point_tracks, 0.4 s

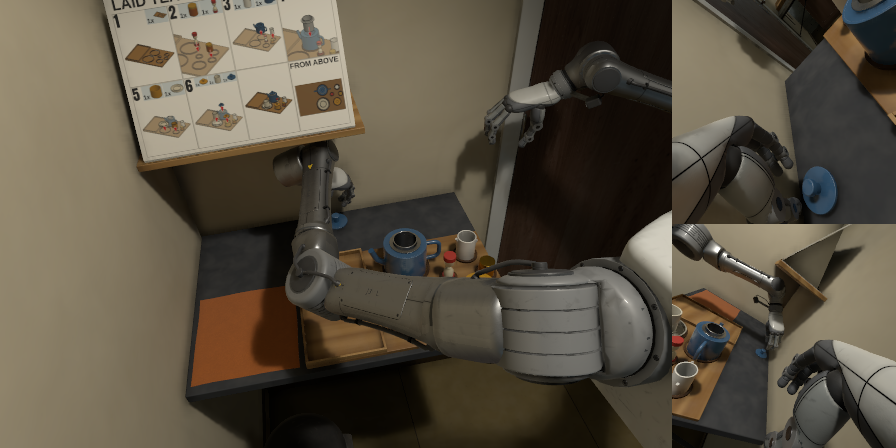R 405 -198 1098, -13 71 69, -98 -19 1, 55, tips 13 15 134, 25 86 135, 7 87 136, -11 87 131. L -5 -54 1240, -6 50 86, -88 39 -29, 35, tips 14 -25 134, 26 -76 135, 7 -76 135, -11 -43 72. Base. Camera 1744, -11 -74 -67
0: (528.3, 92.8, 1.015)
1: (522.5, 141.9, 1.098)
2: (491.1, 135.8, 1.098)
3: (0.013, 0.015, 0.134)
4: (0.025, 0.086, 0.135)
5: (0.007, 0.087, 0.136)
6: (-0.011, 0.087, 0.131)
10: (336.1, 176.2, 1.136)
11: (324.1, 206.6, 1.232)
12: (342.1, 198.9, 1.248)
13: (0.014, -0.025, 0.134)
14: (0.026, -0.076, 0.135)
15: (0.007, -0.076, 0.135)
16: (-0.011, -0.043, 0.072)
base: (0.000, 0.000, 0.000)

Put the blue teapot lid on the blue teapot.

0: (528.2, 92.8, 1.015)
1: (522.4, 141.9, 1.098)
2: (491.1, 135.8, 1.098)
3: (0.012, 0.015, 0.134)
5: (0.006, 0.087, 0.136)
10: (336.8, 176.0, 1.138)
11: (324.8, 206.3, 1.233)
12: (342.7, 198.7, 1.249)
13: (0.014, -0.026, 0.134)
14: (0.026, -0.075, 0.135)
